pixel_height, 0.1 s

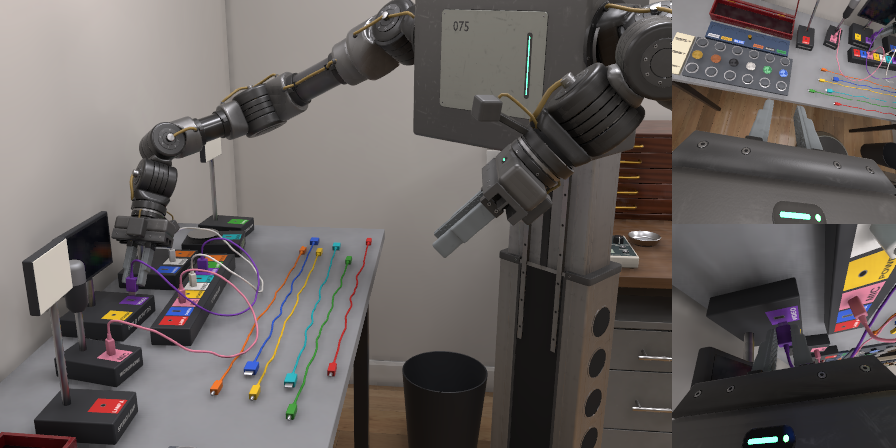R -403 549 1368, -14 82 -56, 98 3 -21, 20. L 121 278 801, -70 70 12, 17 0 99, 30. Base. Camera 625, 0 31 95, 100 2 0

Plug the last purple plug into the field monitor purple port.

R132279075500500500480 L446238347 B500500500
